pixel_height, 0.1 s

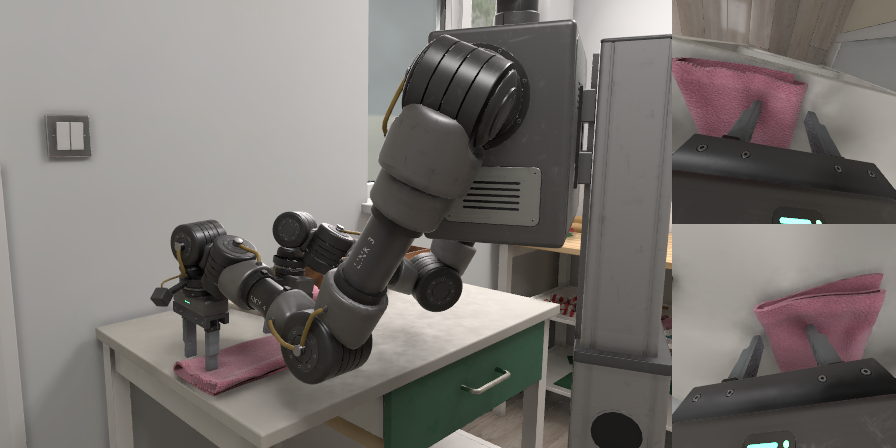R -114 386 1075, -16 98 -8, 69 5 -72, 60. L -242 386 954, -4 100 4, -69 -5 72, 61. Base. Camera 410, 0 15 99, 100 0 0

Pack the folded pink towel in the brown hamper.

R277332023500500500501 L199355023500500500499 B500500500
